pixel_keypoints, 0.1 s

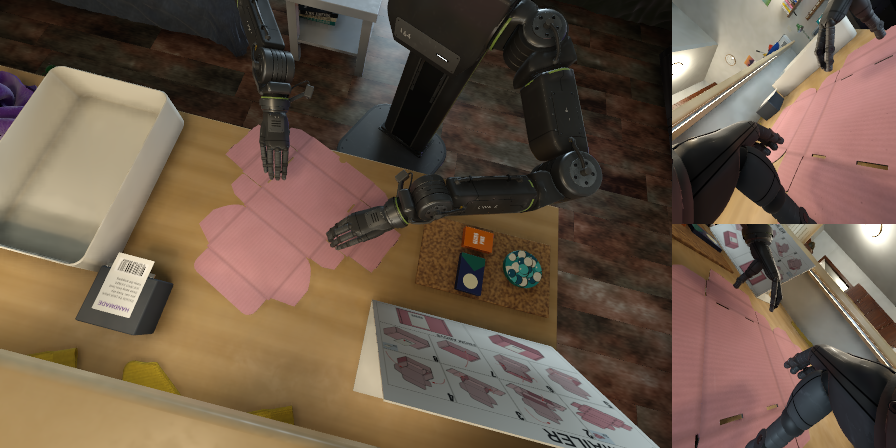R -133 -153 733, -16 54 83, 12 84 -52, 81, tips 17 -16 101, 18 89 104, 3 89 105, -11 89 102, -23 82 89. L 32 20 694, -34 41 85, 91 -10 41, 81, tips 12 16 101, 18 -89 104, 3 -88 105, -11 -88 102, -23 -85 87. Base. Camera 711, 6 -30 -95

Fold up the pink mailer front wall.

R446365433439398441448449451t496505502i500500500m500501500r500500500l499506497 L538429493534468496495473497t501495502i500500500m500499500r500498500l500496498 B500500500
